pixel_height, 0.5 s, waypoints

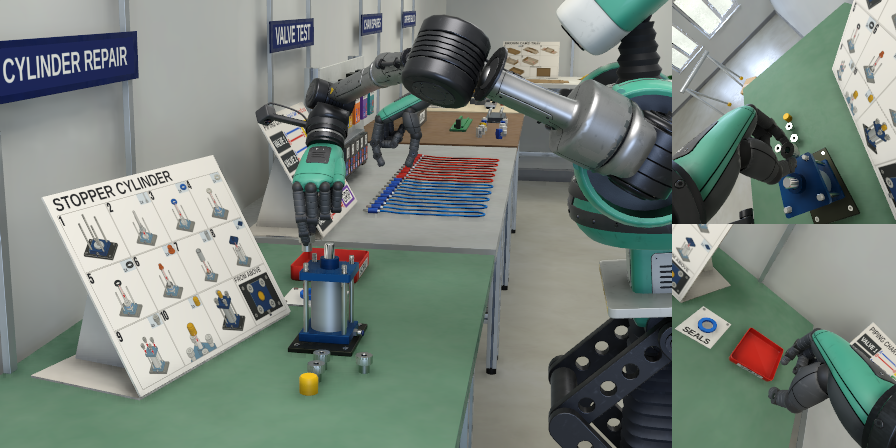R 112 295 1868, 0 100 0, -98 0 21, 23, tips 15 20 124, 15 73 125, 6 44 75, -10 40 66, -22 39 60. L -41 345 1468, -1 100 0, 16 0 99, 10, tips 15 -29 124, 16 -63 125, 7 -45 63, -11 -43 56, -22 -41 51. Base. Camera 525, 0 22 98, 100 0 0

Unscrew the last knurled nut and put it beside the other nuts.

R394159230500500500499t500500500i500499500m501500500r500500500l500500500 L336259165499601500490t501487497i501513496m500500500r500500500l500500500 B500500500
